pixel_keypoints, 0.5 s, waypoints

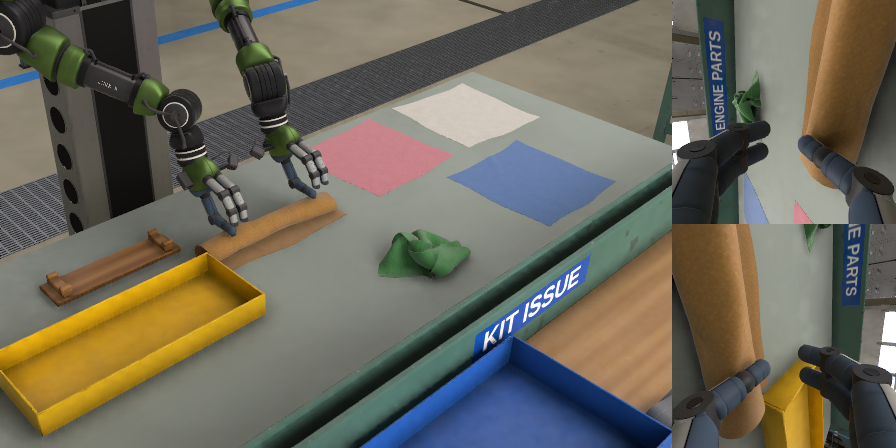R -195 -2 1572, 57 79 -22, 38 -49 -78, 26, tips 0 -21 145, 12 21 146, -12 21 147. L -45 -78 1693, 57 79 -22, -38 49 79, 26, tips 0 22 146, 12 -21 147, -12 -22 147. Base. Camera 1724, 2 -84 -54

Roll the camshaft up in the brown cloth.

R364428502394510503402491501t500499500i500500500m500500500 L446376501473453502483433499t500501499i500500500m500500500 B500500500
